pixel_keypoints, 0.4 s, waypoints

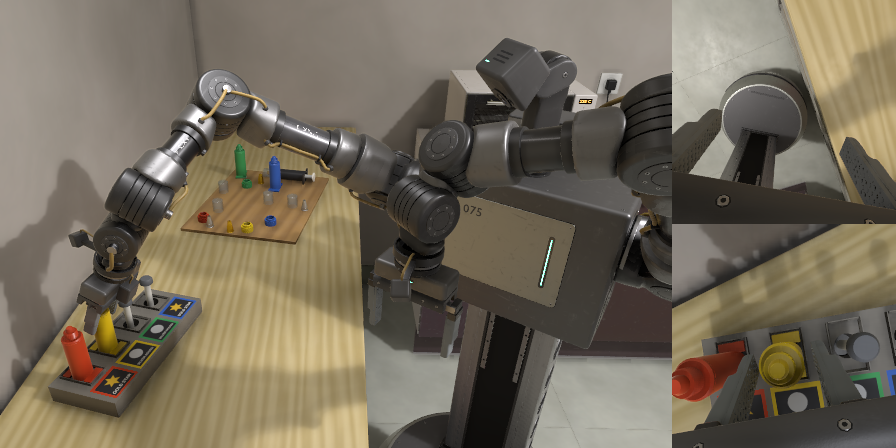R -433 171 970, -41 75 52, 23 -47 85, 50. L 111 161 791, -1 87 49, -81 -29 50, 110. Base. Camera 742, 1 -87 -49

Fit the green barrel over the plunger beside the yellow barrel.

R272516472 L579559500 B500500500
